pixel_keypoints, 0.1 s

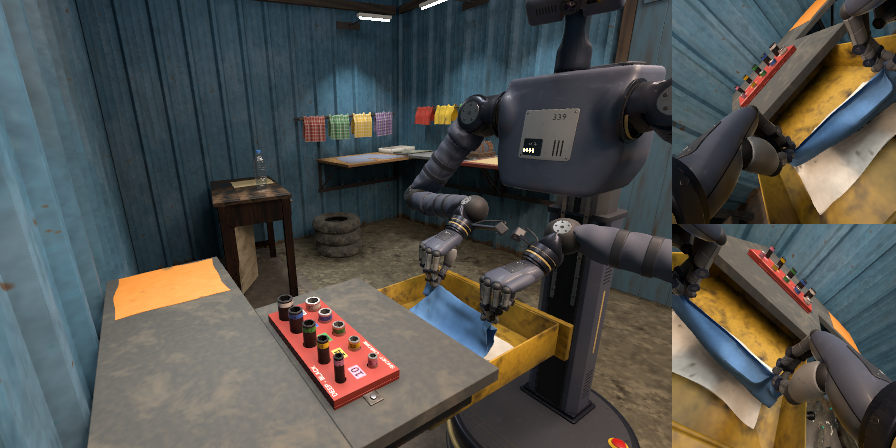R 248 146 907, -19 96 19, -82 -5 -57, 0, tips 17 34 123, 23 48 124, 7 44 124, -10 43 56, -22 41 51. L 319 194 742, -19 96 19, 96 14 24, 0, tips 16 -40 123, 23 -50 126, 5 -38 120, -10 -43 56, -22 -42 51. Base. Camera 1207, -5 -95 -29

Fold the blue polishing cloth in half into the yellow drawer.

R603511488594579488588579488t500517494i498494497m498493496r500500500l500500500 L662549486651632486642630486t501484494i496513495m500501499r500500500l501501501 B500500500
